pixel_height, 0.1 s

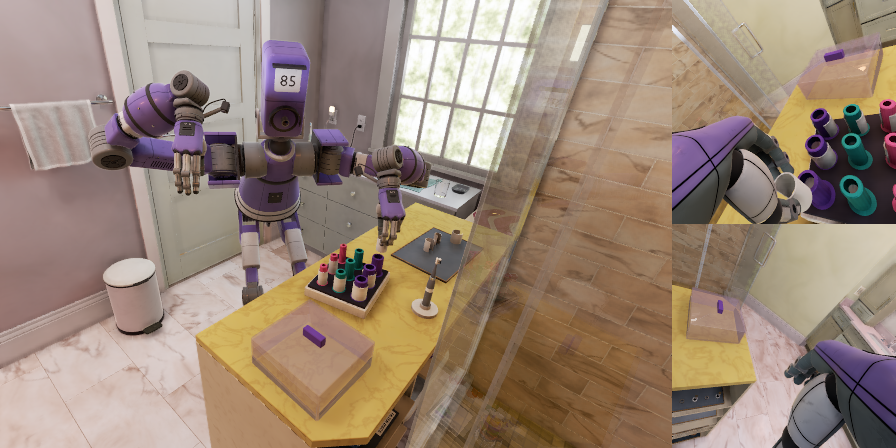R -314 332 807, 0 100 0, 17 0 -99, 96, tips 15 -12 123, 21 106 124, 4 106 125, -13 107 122. L 173 479 847, 0 100 0, -18 0 98, 24, tips 15 -28 124, 24 -67 125, 6 -68 125, -11 -43 56. Base. Camera 621, 4 47 88, 100 -8 0

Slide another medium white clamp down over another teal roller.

R196179289500500500500 L366239145500500500486t501487496i499507498m500506498r500500500
